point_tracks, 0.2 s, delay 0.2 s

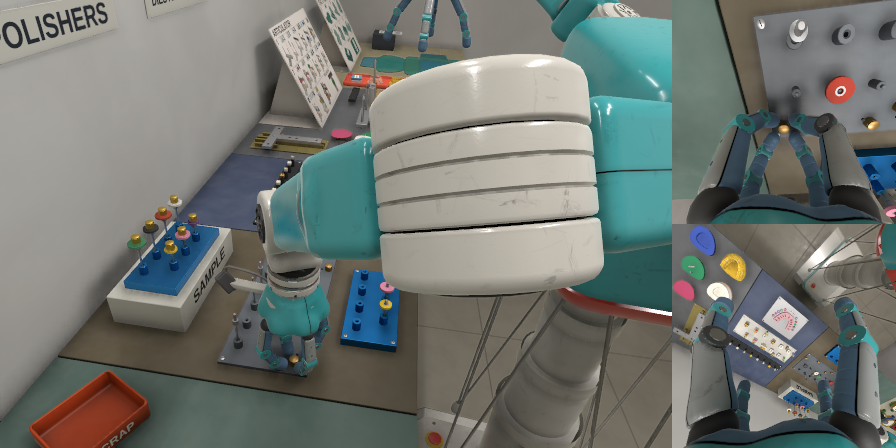R 168 -345 831, -4 84 55, -26 52 -81, 126, tips 0 -73 123, 72 0 123, 0 72 123, -72 0 123. L -55 173 589, -5 84 55, -51 -49 70, 19, tips 0 16 124, 16 0 123, 0 -16 123, -17 0 123. Camera 1341, 4 -84 -55
0: (436.2, -38.1, 0.765)
1: (429.2, 30.0, 0.890)
2: (421.7, 44.4, 0.771)
3: (0.000, -0.073, 0.123)
4: (0.072, 0.000, 0.123)
5: (0.000, 0.072, 0.123)
6: (-0.072, 0.000, 0.123)
10: (292.9, 285.6, 0.523)
11: (286.4, 344.7, 0.603)
12: (299.8, 365.6, 0.575)
13: (0.000, 0.016, 0.124)
14: (0.016, 0.000, 0.123)
15: (0.000, -0.016, 0.123)
16: (-0.017, 0.000, 0.123)

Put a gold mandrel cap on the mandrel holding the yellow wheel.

0: (436.1, -38.1, 0.765)
1: (429.2, 30.0, 0.890)
2: (421.5, 44.4, 0.771)
10: (293.0, 287.7, 0.524)
11: (286.4, 346.1, 0.604)
12: (300.0, 367.5, 0.576)
13: (0.000, 0.017, 0.124)
15: (0.000, -0.017, 0.123)
